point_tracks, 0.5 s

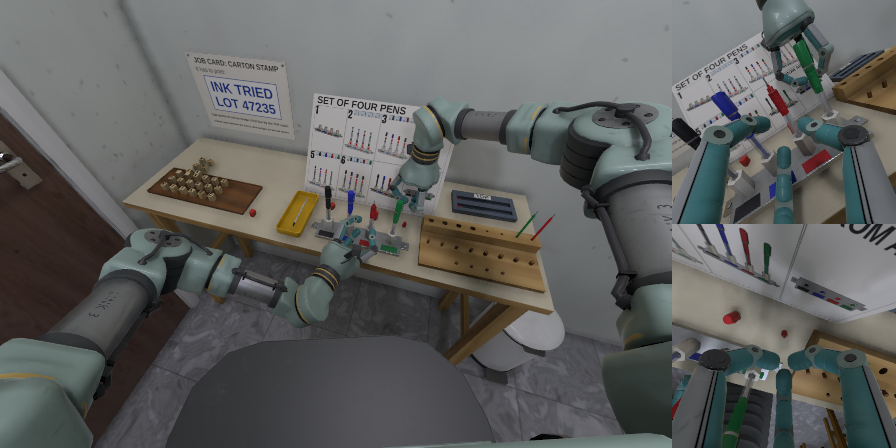R 202 -54 720, 0 66 75, 90 33 -29, 11, tips 0 -14 132, 11 7 132, -12 7 131. L 65 14 669, 53 -64 56, 85 39 -35, 37, tips 0 26 146, 23 -13 147, -23 -13 146. Base. Camera 594, 0 -66 -75
0: (419.7, 167.2, 0.630)
1: (403.5, 201.4, 0.724)
2: (414.6, 204.9, 0.716)
3: (0.000, -0.014, 0.132)
4: (0.011, 0.007, 0.132)
5: (-0.012, 0.007, 0.131)
10: (335.7, 262.5, 0.602)
11: (370.6, 232.9, 0.659)
12: (350.8, 223.9, 0.679)
13: (0.000, 0.026, 0.146)
14: (0.023, -0.013, 0.147)
15: (-0.023, -0.013, 0.146)
base: (0.000, 0.000, 0.000)

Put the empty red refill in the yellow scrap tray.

0: (393.5, 141.7, 0.566)
1: (383.6, 180.5, 0.667)
2: (387.1, 189.1, 0.646)
4: (0.012, 0.007, 0.132)
5: (-0.013, 0.007, 0.132)
10: (335.4, 262.4, 0.602)
11: (370.3, 232.8, 0.660)
12: (350.5, 223.9, 0.680)
13: (0.000, 0.027, 0.146)
15: (-0.024, -0.013, 0.146)
